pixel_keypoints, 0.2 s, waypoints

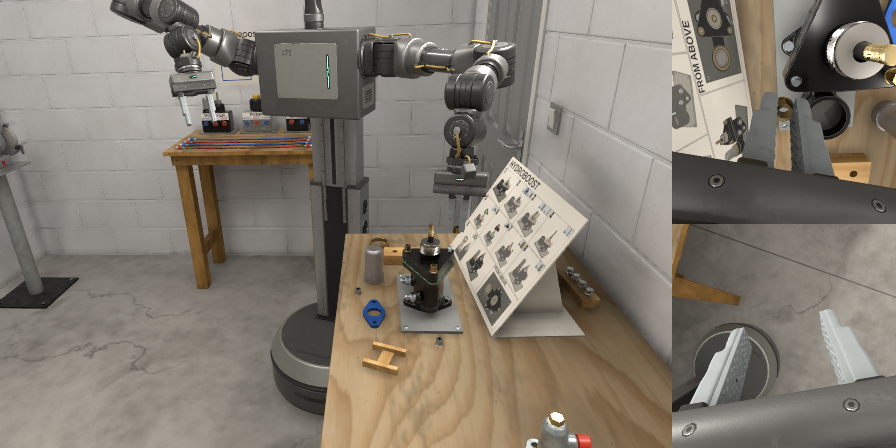R -360 -279 1257, 23 97 2, -88 22 -42, 56. L 269 4 1048, -3 97 24, -95 -10 31, 12. Base. Camera 630, -3 -91 -41

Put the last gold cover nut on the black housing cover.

R355277501 L622428500613507499622508503 B500500500
